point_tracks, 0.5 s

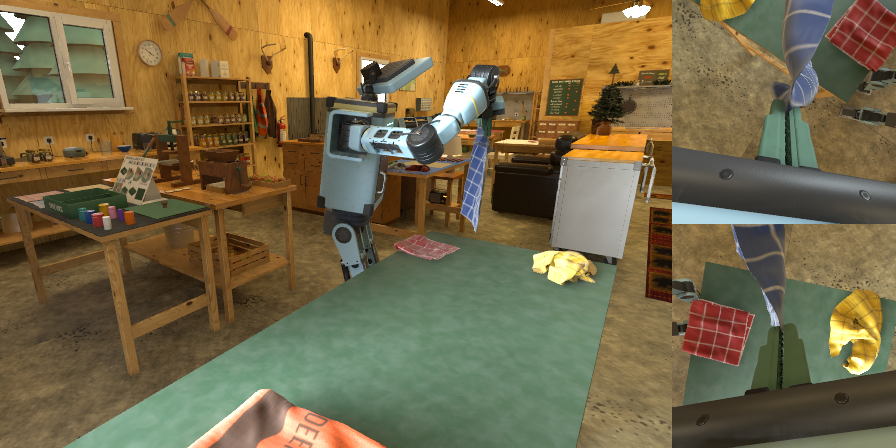R 540 -325 1412, 28 74 61, 95 -10 -30, 2. L 626 -418 1711, 5 98 -17, -95 10 31, 2. Base. Camera 1374, -2 -96 -29
0: (484.8, 100.4, 1.339)
1: (483.1, 132.3, 1.416)
2: (489.6, 131.2, 1.409)
10: (476.9, 100.2, 1.731)
11: (477.3, 126.6, 1.714)
12: (482.6, 125.7, 1.708)
base: (0.000, 0.000, 0.000)

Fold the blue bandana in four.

0: (481.4, 99.2, 1.363)
1: (479.5, 130.7, 1.439)
2: (486.8, 129.5, 1.432)
10: (474.0, 99.6, 1.778)
11: (474.5, 125.2, 1.761)
12: (479.4, 124.3, 1.754)
